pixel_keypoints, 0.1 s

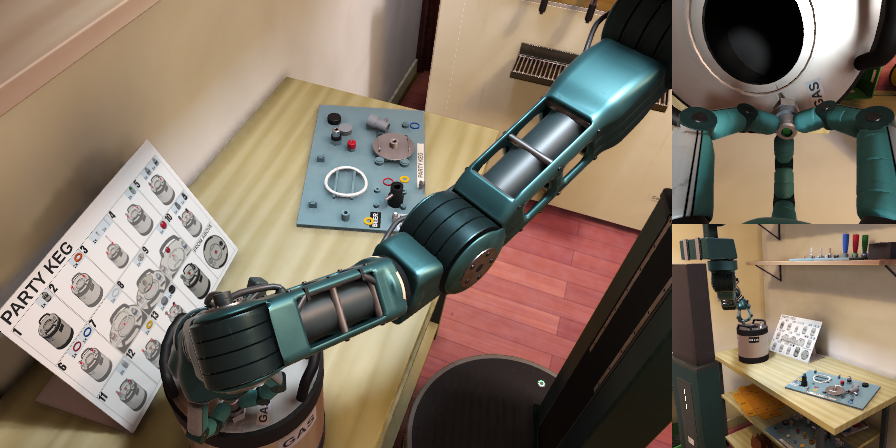R -127 216 691, -1 68 73, 60 59 -54, 13, tips 0 -14 136, 16 9 136, -10 6 135. Base. Camera 1705, 0 -68 -73

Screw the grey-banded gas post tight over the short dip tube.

R379692497391759494399778504t500507496i492495495m506496496 B500500500
